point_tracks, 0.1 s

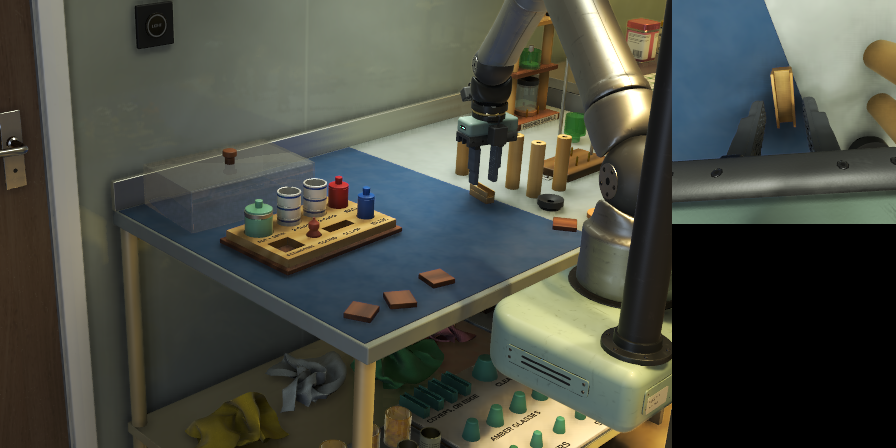R 288 -93 2020, -3 92 39, 90 -15 42, 34. Camera 738, 3 -92 -39
0: (487.5, 116.5, 1.973)
1: (470.7, 177.2, 2.009)
2: (493.8, 173.6, 2.032)

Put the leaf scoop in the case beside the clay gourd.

0: (486.9, 122.5, 1.978)
1: (470.2, 183.0, 2.014)
2: (493.3, 179.3, 2.036)
